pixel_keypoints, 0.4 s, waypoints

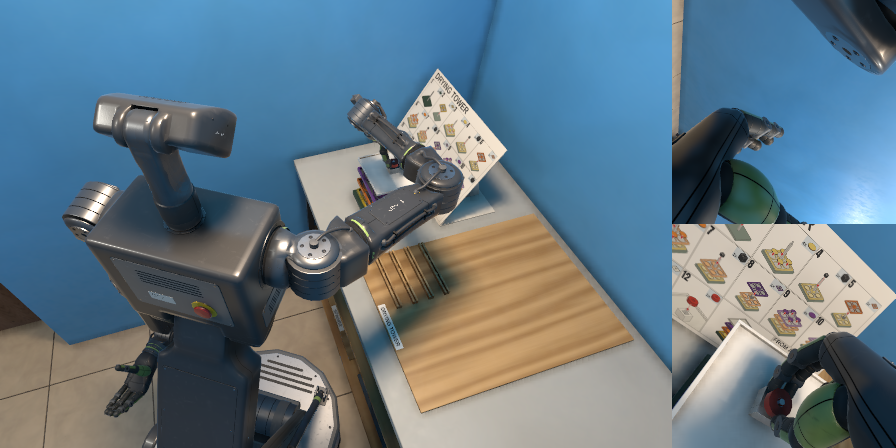R 165 -178 1262, 1 64 77, 95 -24 19, 16, tips 8 30 123, 26 61 125, 7 62 125, -10 42 56, -22 42 51. L -566 431 1150, -34 -4 -94, 7 -100 2, 96, tips 15 12 123, 21 -106 124, 4 -106 125, -13 -107 122, -28 -104 102. Base. Camera 1854, -1 -64 -77

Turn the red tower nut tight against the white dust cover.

R561355499554406500560404497t517532486i495484494m498484492r500502499l500500500 L316726500284713500281779500
